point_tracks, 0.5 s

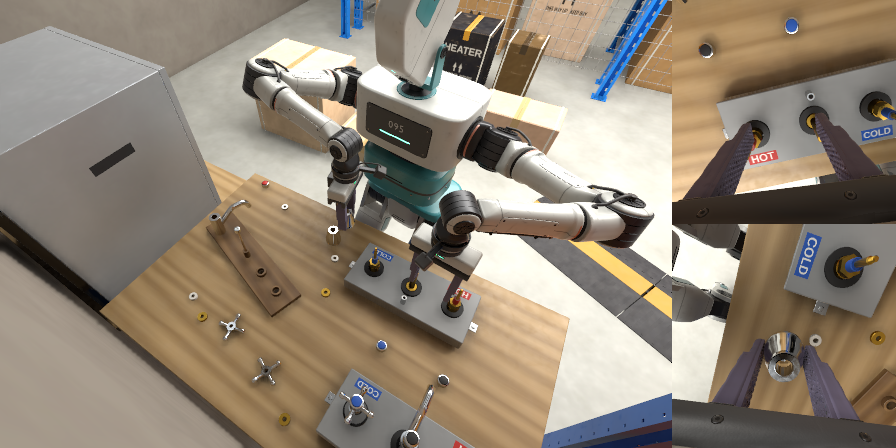R 29 -15 961, 3 62 78, -39 73 -56, 47. L 219 142 784, 2 62 78, -79 -46 39, 76. Base. Camera 870, -3 -63 -78
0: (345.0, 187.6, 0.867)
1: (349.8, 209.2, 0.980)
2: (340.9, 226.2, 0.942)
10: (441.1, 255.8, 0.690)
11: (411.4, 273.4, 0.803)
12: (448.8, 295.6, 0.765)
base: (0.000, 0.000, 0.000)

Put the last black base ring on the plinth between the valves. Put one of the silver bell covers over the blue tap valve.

0: (372.2, 199.1, 0.773)
1: (373.8, 223.4, 0.881)
2: (365.6, 239.3, 0.850)
10: (451.5, 302.2, 0.698)
11: (420.7, 313.5, 0.810)
12: (458.2, 337.4, 0.772)
